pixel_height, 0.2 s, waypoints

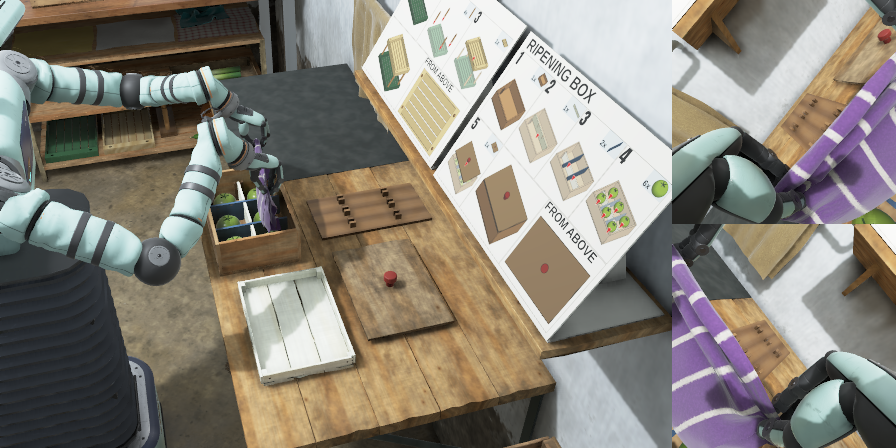R -150 961 1311, 8 100 2, 91 -9 41, 1, tips 15 26 104, 18 40 105, 3 38 105. L -194 960 1487, 8 100 2, -99 9 -14, 1, tips 13 -31 104, 17 -46 105, 3 -45 107. Base. Camera 1149, 0 63 78, 100 0 0

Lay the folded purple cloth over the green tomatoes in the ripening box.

R271191177501500498499t500519493i498486493m501495497 L261147180501500498499t502482493i500513494m501510495 B500500500
